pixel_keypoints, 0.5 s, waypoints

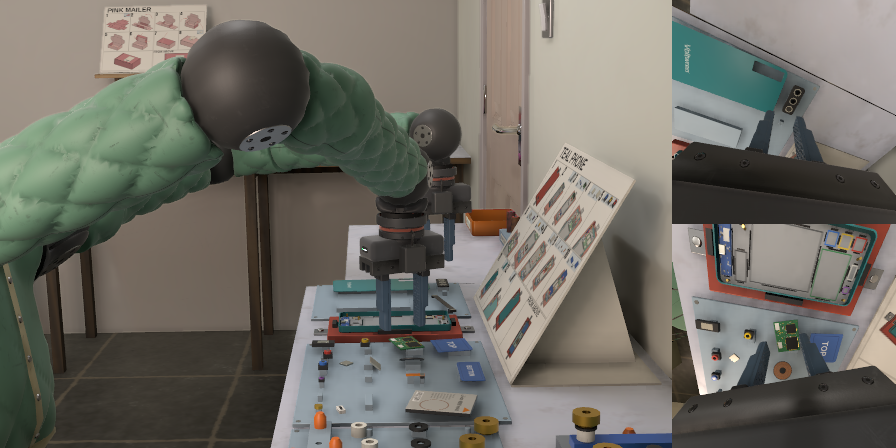R 94 135 1409, 2 98 19, 93 -9 36, 42. L 176 53 1723, 3 99 14, 99 -5 16, 28. Camera 1269, -3 -98 -19

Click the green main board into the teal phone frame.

R569520494549647497591641493 L599441500
